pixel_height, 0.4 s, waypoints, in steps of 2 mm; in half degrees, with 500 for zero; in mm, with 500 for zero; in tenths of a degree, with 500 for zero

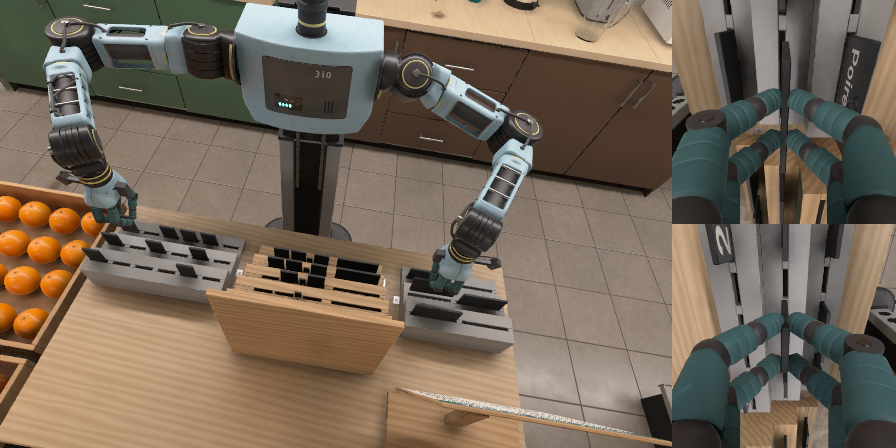R -426 740 507, 0 100 -1, 14 1 99, 0, tips 19 -7 131, 19 10 131, -19 8 131, -19 -8 131. L 322 786 399, 0 100 0, -14 0 -99, 0, tips 19 9 130, 19 -8 130, -19 -8 131, -19 8 131. Base. Camera 1754, 7 82 57, 100 -9 0

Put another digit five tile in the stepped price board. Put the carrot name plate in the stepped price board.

R180225523501500500499t500511494i500481490m500482490r500518491 L411271510500500502501t500490495i500518491m500519490r500481490 B500500500
